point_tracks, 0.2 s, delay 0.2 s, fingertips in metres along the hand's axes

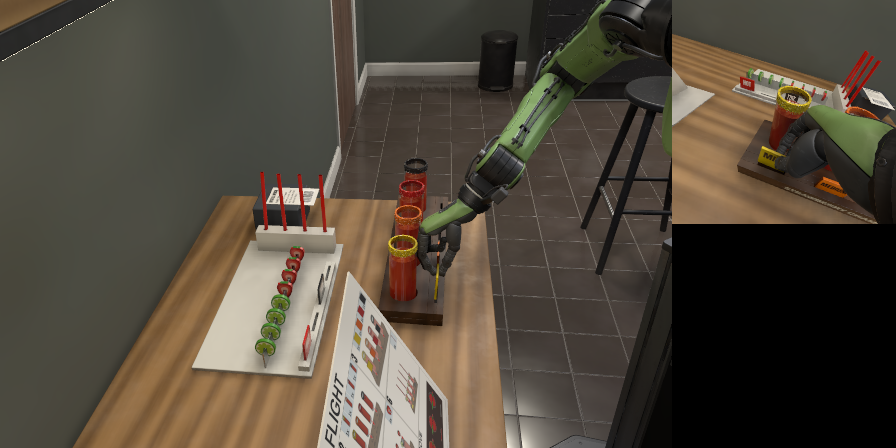R 197 87 1168, 1 97 23, -98 -4 20, 0, tips 16 42 124, 21 56 122, 3 58 126, -10 40 66. Base. Camera 1644, -6 -84 -55
0: (439.7, 207.1, 1.141)
1: (443.3, 268.7, 1.166)
2: (432.7, 268.2, 1.170)
3 thumb: (0.016, 0.042, 0.124)
4 index: (0.021, 0.056, 0.122)
5 middle: (0.003, 0.058, 0.126)
6 ring: (-0.010, 0.040, 0.066)
base: (0.000, 0.000, 0.000)

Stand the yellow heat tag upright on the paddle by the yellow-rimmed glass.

0: (440.7, 210.4, 1.143)
1: (444.4, 271.9, 1.168)
2: (433.9, 271.3, 1.172)
3 thumb: (0.016, 0.054, 0.119)
4 index: (0.021, 0.050, 0.120)
5 middle: (0.004, 0.054, 0.124)
